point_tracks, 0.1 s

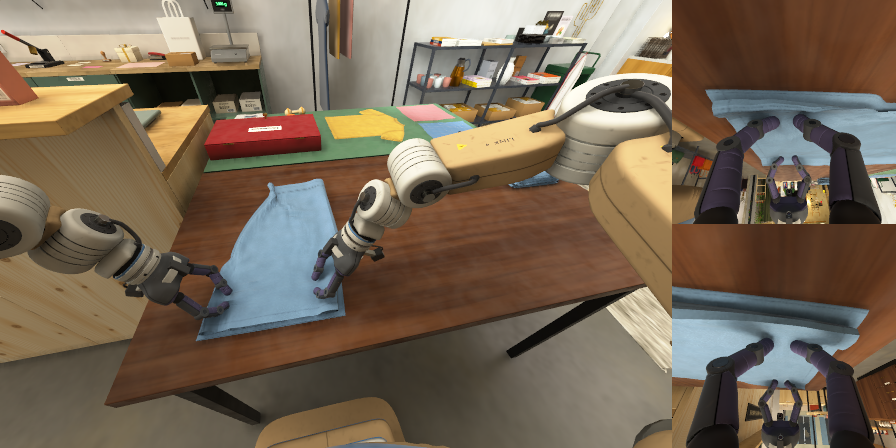R -40 129 486, -50 68 54, 17 69 -71, 19, tips 0 -20 146, 0 15 145. L -231 154 461, 49 56 67, -18 -69 70, 15, tips 0 19 146, 0 -13 145. Base. Camera 1247, 0 -72 -69
0: (345.4, 248.2, 0.422)
1: (315.5, 274.9, 0.500)
2: (317.5, 290.4, 0.473)
3: (0.000, -0.020, 0.146)
4: (0.000, 0.015, 0.145)
10: (164.4, 274.3, 0.380)
11: (224.3, 290.2, 0.473)
12: (221.4, 305.8, 0.448)
13: (0.000, 0.019, 0.146)
14: (0.000, -0.013, 0.145)
base: (0.000, 0.000, 0.000)

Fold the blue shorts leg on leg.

0: (346.4, 253.2, 0.417)
1: (316.3, 279.8, 0.495)
2: (318.5, 295.8, 0.467)
3: (0.000, -0.018, 0.146)
4: (0.000, 0.016, 0.146)
10: (163.2, 279.7, 0.375)
11: (223.9, 295.0, 0.468)
12: (220.7, 311.5, 0.442)
13: (0.000, 0.017, 0.146)
14: (0.000, -0.014, 0.146)
